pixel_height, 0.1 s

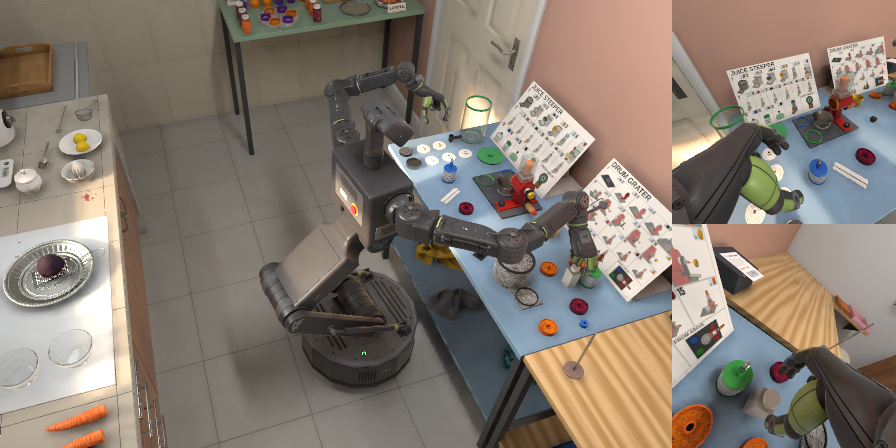R 819 1455 1219, 0 100 0, 28 0 -96, 62, tips 15 8 124, 24 85 125, 6 85 125, -10 40 66, -21 39 59. L 401 1330 1854, 13 87 -47, -97 1 -25, 61, tips 15 -9 125, 24 -85 126, 6 -85 125, -10 -40 66, -21 -39 59. Base. Camera 1569, 0 72 69, 100 0 0

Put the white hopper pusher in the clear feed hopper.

R576265098500498500489t500506500i500494500m500495500r500500500l500500499 L435118239500500500501t500500500i500500500r500500500l500500500 B500500500
